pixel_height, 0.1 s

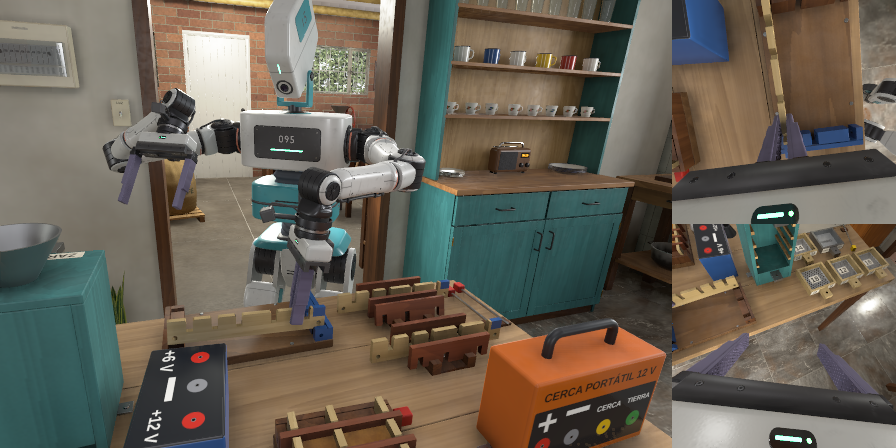R -420 255 914, -12 82 -56, -98 0 21, 128. L -62 416 700, -15 99 -6, -33 1 94, 9. Base. Camera 486, 1 31 95, 100 -4 0

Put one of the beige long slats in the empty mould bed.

R150200231 L296316067500500500491 B500500500
